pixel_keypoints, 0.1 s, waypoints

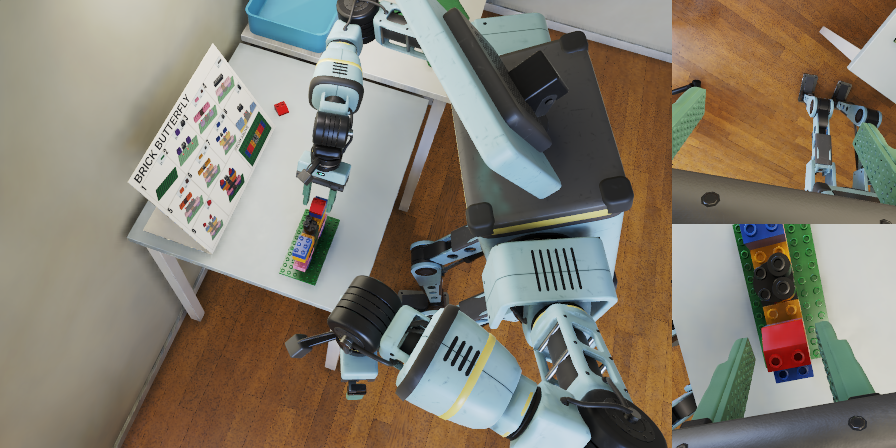R -42 -50 1292, -15 70 69, -94 -31 11, 46. L 25 201 849, -5 45 89, -3 -90 44, 110. Base. Camera 2023, 5 -45 -89

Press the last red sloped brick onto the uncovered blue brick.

R488394489494461490468448490 L521661501513632501517757501 B500500500
